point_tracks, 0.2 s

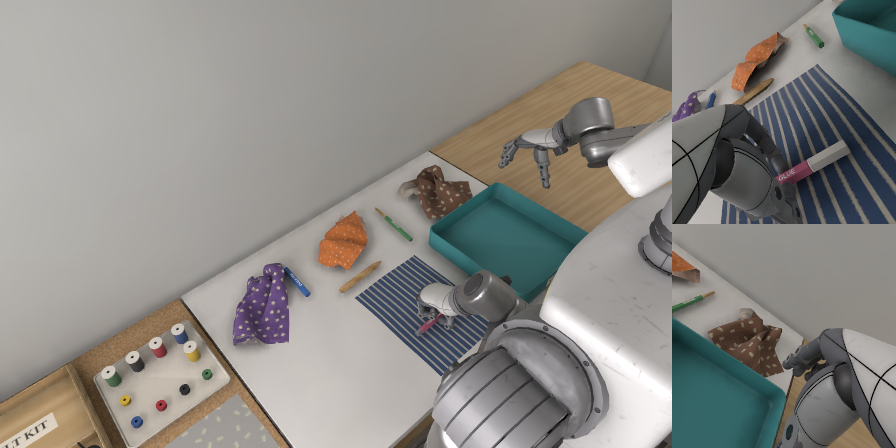R 476 -128 1253, 5 72 70, -62 -53 58, 104, tips 9 -10 133, 25 112 135, 7 113 135, -11 113 131. L 234 221 1156, 5 71 70, 71 47 -52, 4, tips 17 -37 122, 19 -65 123, 7 -48 70, -11 -46 62. Base. Camera 1783, -5 -71 -70
0: (533.8, 132.5, 1.170)
1: (544.1, 184.2, 1.217)
2: (503.0, 161.4, 1.290)
3: (0.009, -0.010, 0.133)
4: (0.025, 0.112, 0.135)
5: (0.007, 0.113, 0.135)
6: (-0.011, 0.113, 0.131)
10: (440.3, 285.6, 1.072)
11: (439.3, 320.5, 1.150)
12: (431.0, 314.7, 1.162)
13: (0.017, -0.037, 0.122)
14: (0.019, -0.065, 0.123)
15: (0.007, -0.048, 0.070)
16: (-0.011, -0.046, 0.062)
base: (0.000, 0.000, 0.000)

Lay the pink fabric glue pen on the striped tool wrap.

0: (533.8, 132.5, 1.170)
1: (544.1, 184.2, 1.217)
2: (503.0, 161.4, 1.289)
10: (440.4, 285.8, 1.072)
11: (440.9, 321.8, 1.148)
12: (429.5, 313.8, 1.165)
13: (0.016, -0.030, 0.122)
14: (0.018, -0.071, 0.123)
15: (0.007, -0.047, 0.076)
16: (-0.011, -0.044, 0.067)
